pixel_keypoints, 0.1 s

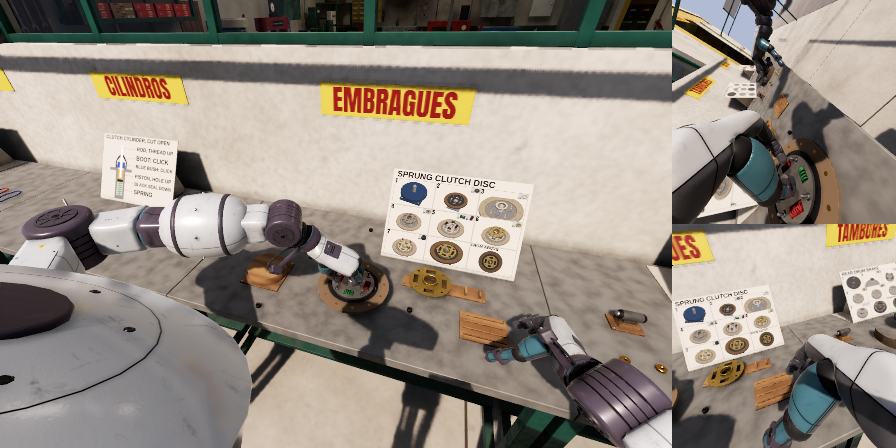R 370 247 655, -37 35 86, 77 -40 49, 64, tips 21 -1 154, 22 113 155, 9 54 93. L 26 149 828, 17 54 83, -96 -12 27, 15, tips 22 -33 153, 23 -83 155, 8 -55 92. Base. Camera 704, -2 -82 -57

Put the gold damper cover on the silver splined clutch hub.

R699628584647661569660631561t500509500i500489498m500500500 L494542504498576496507577500t500500500i500500500m500500500 B500500500
